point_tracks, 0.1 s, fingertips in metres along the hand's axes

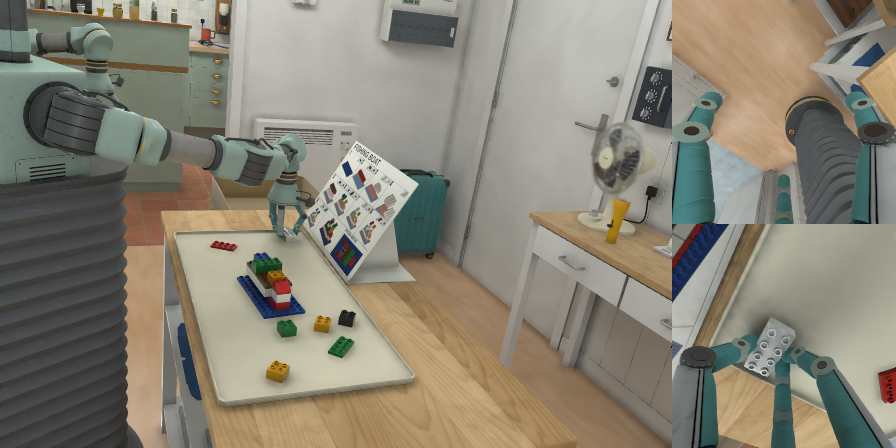R -154 23 1660, -12 93 35, -90 5 -43, 18, tips 0 -41 146, 5 1 147, -5 1 147. L -712 -304 1763, -12 93 35, 99 8 10, 142, tips 0 82 147, 71 -41 147, -71 -41 147. Base. Camera 648, 12 -93 -35
0: (284.0, 190.8, 1.619)
1: (286.5, 230.8, 1.669)
2: (273.9, 231.5, 1.652)
3 thumb: (0.000, -0.041, 0.146)
4 index: (0.005, 0.001, 0.147)
5 middle: (-0.005, 0.001, 0.147)
10: (96.0, 80.8, 1.721)
11: (124.8, 124.3, 1.771)
12: (68.9, 118.8, 1.754)
13 thumb: (0.000, 0.082, 0.147)
14 index: (0.071, -0.041, 0.147)
15 middle: (-0.071, -0.041, 0.147)
base: (0.000, 0.000, 0.000)

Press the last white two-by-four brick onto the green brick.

0: (284.3, 187.2, 1.615)
1: (289.6, 227.3, 1.668)
2: (271.2, 228.2, 1.645)
3 thumb: (0.000, -0.016, 0.139)
4 index: (-0.027, -0.016, 0.120)
5 middle: (0.026, -0.015, 0.120)
10: (96.0, 80.8, 1.721)
11: (124.9, 124.3, 1.771)
12: (68.9, 118.7, 1.754)
